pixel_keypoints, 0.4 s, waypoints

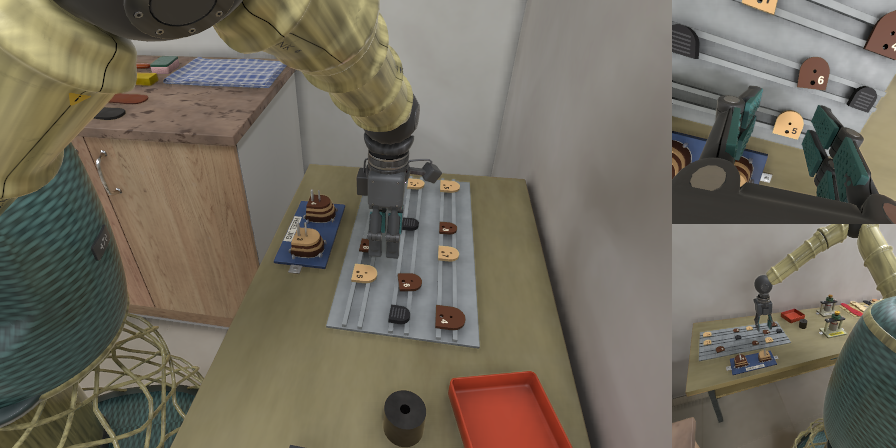R 89 22 789, 5 79 61, -19 61 -77, 56. Base. Camera 591, -4 -79 -61

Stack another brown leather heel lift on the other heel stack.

R616523387609585401608636393 B500500500
